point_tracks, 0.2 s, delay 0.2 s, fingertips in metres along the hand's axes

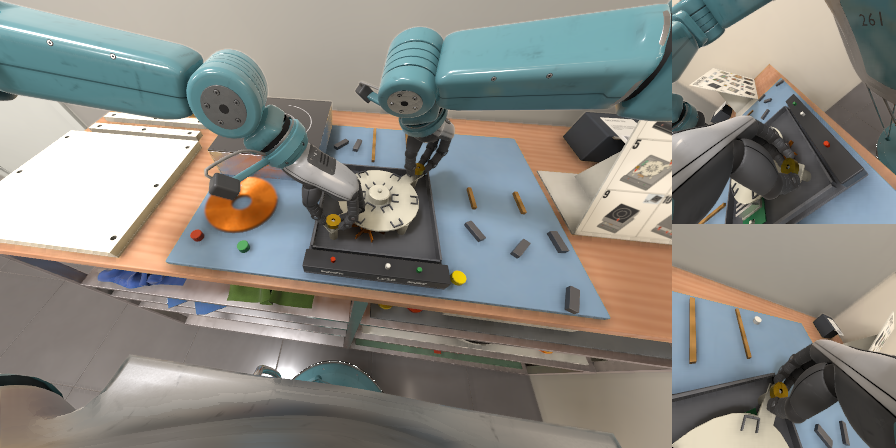R 170 -117 462, 0 57 82, 86 -41 29, 19, tips 15 30 124, 23 63 125, 6 63 125. L -6 -8 384, 0 57 82, -100 -5 3, 19, tips 14 -30 124, 24 -64 125, 6 -64 125. Base. Camera 389, 0 -57 -82
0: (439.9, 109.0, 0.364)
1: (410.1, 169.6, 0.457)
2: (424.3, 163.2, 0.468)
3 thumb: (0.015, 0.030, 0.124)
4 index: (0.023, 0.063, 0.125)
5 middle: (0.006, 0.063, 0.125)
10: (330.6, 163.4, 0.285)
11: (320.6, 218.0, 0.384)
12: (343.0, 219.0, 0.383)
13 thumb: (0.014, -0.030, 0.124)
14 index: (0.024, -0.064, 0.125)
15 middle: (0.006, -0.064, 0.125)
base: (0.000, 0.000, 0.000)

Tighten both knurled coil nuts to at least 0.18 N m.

0: (440.1, 108.5, 0.364)
1: (409.6, 164.9, 0.465)
2: (426.0, 167.7, 0.460)
3 thumb: (0.015, 0.031, 0.124)
10: (330.6, 163.5, 0.284)
11: (325.7, 213.2, 0.390)
12: (338.4, 225.1, 0.375)
13 thumb: (0.014, -0.032, 0.124)
14 index: (0.024, -0.064, 0.124)
15 middle: (0.007, -0.063, 0.124)
